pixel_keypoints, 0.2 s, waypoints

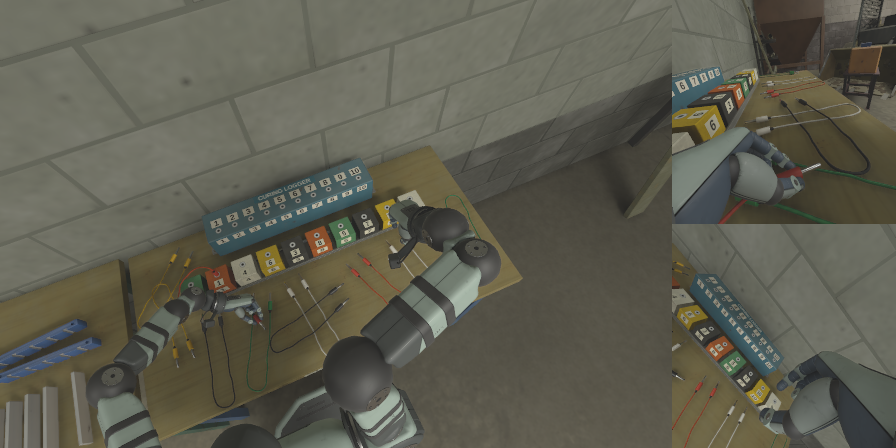R 134 17 750, 6 46 88, -38 -81 45, 15, tips 13 20 104, 12 59 106, 5 36 62, -8 34 55. L -242 293 1088, 49 77 40, -75 61 -25, 2, tips 13 -28 105, 14 -50 106, 5 -37 55, -8 -35 49. Base. Camera 1915, -6 -46 -89

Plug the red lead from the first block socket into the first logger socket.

R568467500564519502559502498t499500501i500500500m500500500r500500500 L395596466416639473420634471t501490497i501510497m500500500r500500500
